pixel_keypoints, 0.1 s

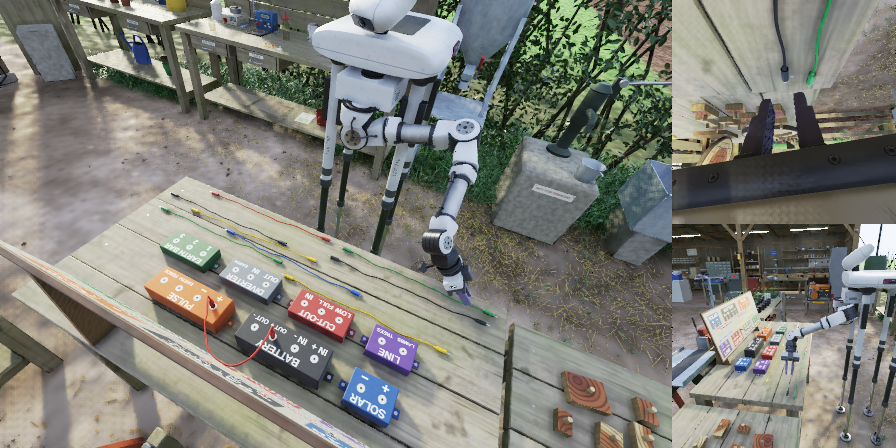R 391 220 911, 52 76 38, 30 -58 76, 22. Base. Camera 854, 9 -70 -71

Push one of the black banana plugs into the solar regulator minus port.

R613577528632626520633609516 B500500500
